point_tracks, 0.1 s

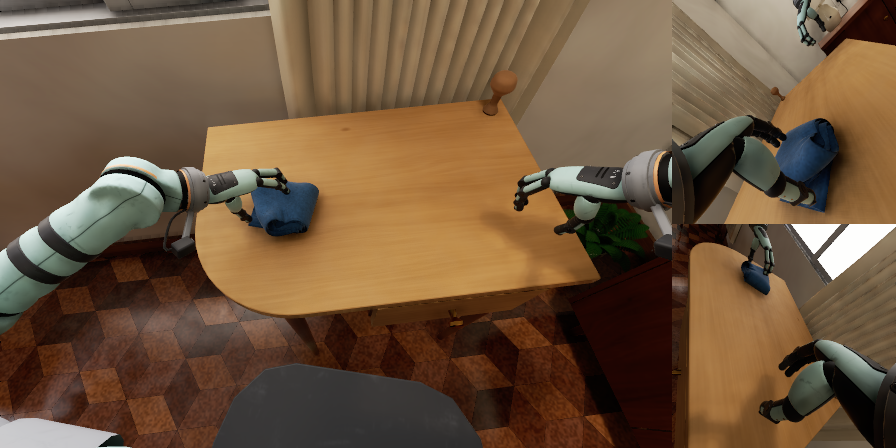R 298 -12 453, 3 50 87, -69 -62 38, 47, tips 13 10 104, 18 69 105, 4 69 105. L -123 -37 546, 31 30 90, -78 62 6, 70, tips 13 2 105, 18 -81 105, 3 -81 105. Base. Camera 651, -3 -49 -87
0: (598.5, 158.4, 0.349)
1: (562.3, 228.9, 0.440)
2: (519.2, 201.0, 0.465)
3: (0.013, 0.010, 0.104)
4: (0.018, 0.069, 0.105)
5: (0.004, 0.069, 0.105)
10: (220.9, 171.1, 0.437)
11: (244.7, 218.0, 0.549)
12: (284.5, 185.8, 0.543)
13: (0.013, 0.002, 0.105)
14: (0.018, -0.081, 0.105)
15: (0.003, -0.081, 0.105)
base: (0.000, 0.000, 0.000)

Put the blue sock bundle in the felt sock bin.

0: (598.6, 158.4, 0.349)
1: (562.4, 229.0, 0.440)
2: (519.2, 201.0, 0.465)
3: (0.013, 0.009, 0.104)
10: (218.2, 165.7, 0.427)
11: (243.1, 214.5, 0.538)
12: (283.4, 181.8, 0.533)
13: (0.013, 0.002, 0.104)
14: (0.018, -0.082, 0.105)
15: (0.004, -0.081, 0.105)
